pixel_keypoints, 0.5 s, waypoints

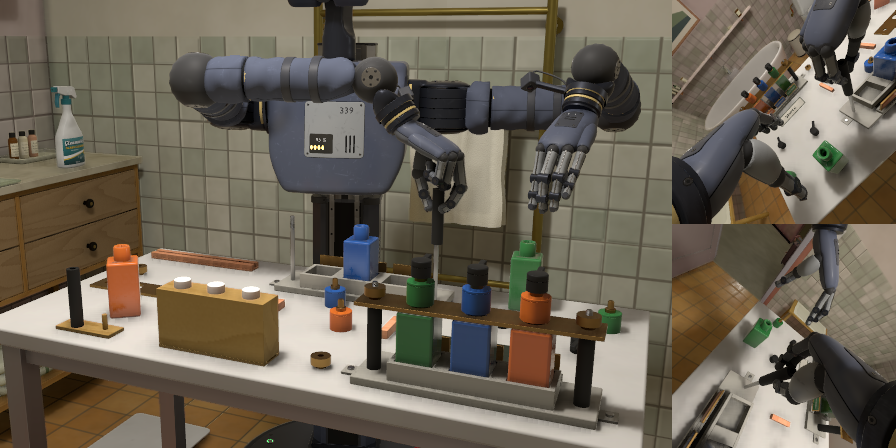R 164 -32 1206, 0 98 18, 92 7 -39, 10, tips 14 32 124, 23 58 125, 6 56 125, -10 43 56, -22 42 51. L 335 -42 1170, 0 97 24, 61 -19 77, 96, tips 15 12 123, 21 -106 124, 4 -106 125, -13 -107 122, -28 -104 102. Base. Camera 1277, 0 -97 -24

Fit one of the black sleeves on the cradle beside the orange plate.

R600429517593538514604539518t500509497i499496499m500496499r500499500l501500500 L719343500t500500500 B500500500
